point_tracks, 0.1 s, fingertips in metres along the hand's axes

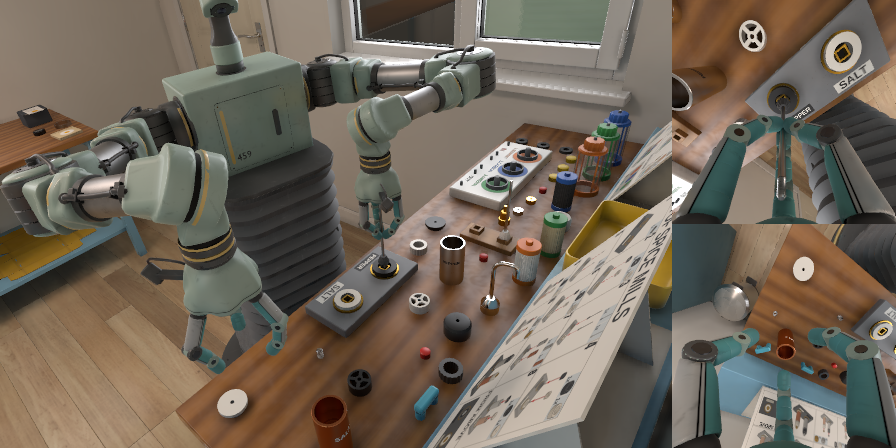R -123 156 587, 12 82 56, 66 -49 57, 64, tips 0 -40 146, 34 20 147, -34 20 147. L 95 16 936, 12 83 54, -79 41 -45, 1, tips 0 7 146, 8 -5 146, -8 -5 146. Base. Camera 680, -11 -82 -56
0: (217.4, 272.6, 0.520)
1: (215.8, 362.8, 0.563)
2: (265.4, 322.2, 0.611)
3 thumb: (0.000, -0.040, 0.146)
4 index: (0.034, 0.020, 0.147)
5 middle: (-0.034, 0.020, 0.147)
10: (376.1, 180.1, 0.871)
11: (376.3, 232.9, 0.931)
12: (383.9, 228.7, 0.940)
13 thumb: (0.000, 0.007, 0.146)
14 index: (0.008, -0.005, 0.146)
15 middle: (-0.008, -0.005, 0.146)
base: (0.000, 0.000, 0.000)

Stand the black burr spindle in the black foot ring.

0: (217.5, 272.5, 0.520)
1: (215.7, 362.9, 0.563)
2: (265.5, 322.1, 0.612)
4 index: (0.035, 0.020, 0.147)
5 middle: (-0.035, 0.020, 0.147)
10: (376.1, 181.7, 0.872)
11: (376.6, 234.2, 0.932)
12: (383.7, 230.3, 0.941)
13 thumb: (0.000, 0.001, 0.144)
14 index: (0.000, 0.001, 0.142)
15 middle: (0.000, -0.001, 0.141)
